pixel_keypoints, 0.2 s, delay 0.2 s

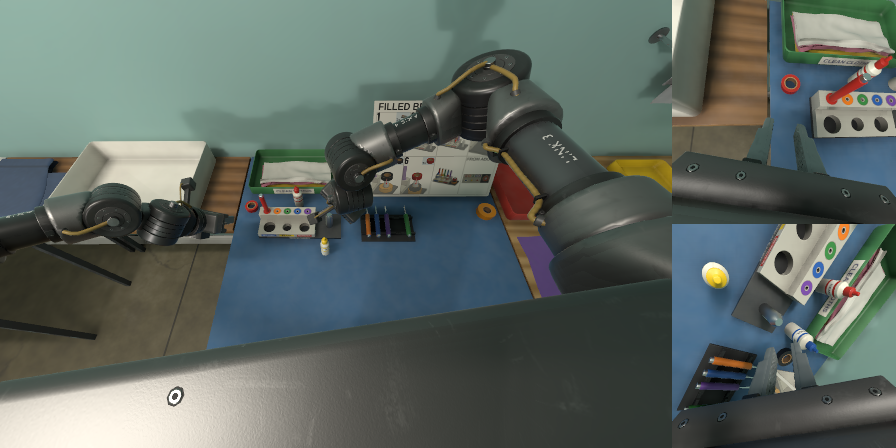R 5 -52 705, -12 4 99, -71 -71 -6, 20. L -317 -16 704, 13 -6 99, 98 18 -12, 28. Camera 703, 0 -51 -86

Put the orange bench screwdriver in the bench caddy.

R520478526521483523509473522 L359493500
